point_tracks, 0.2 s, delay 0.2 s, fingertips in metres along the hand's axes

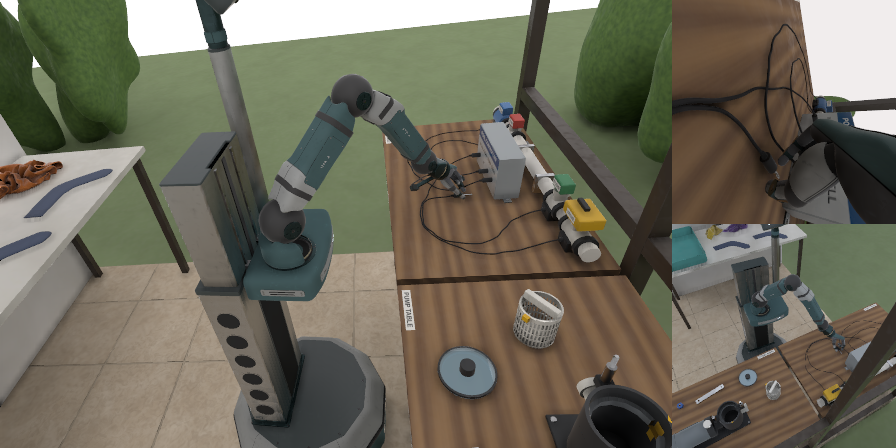R 419 -106 1392, 66 69 31, 30 -61 73, 14, tips 15 27 124, 15 67 126, 6 43 74. Base. Camera 839, -11 -78 -61
0: (440.1, 164.7, 1.355)
1: (460.8, 193.9, 1.380)
2: (461.6, 188.2, 1.404)
3 thumb: (0.015, 0.027, 0.124)
4 index: (0.015, 0.067, 0.126)
5 middle: (0.006, 0.043, 0.074)
base: (0.000, 0.000, 0.000)

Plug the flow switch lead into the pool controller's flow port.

0: (434.2, 167.3, 1.366)
1: (455.0, 196.0, 1.392)
2: (455.6, 190.4, 1.416)
4 index: (0.015, 0.067, 0.125)
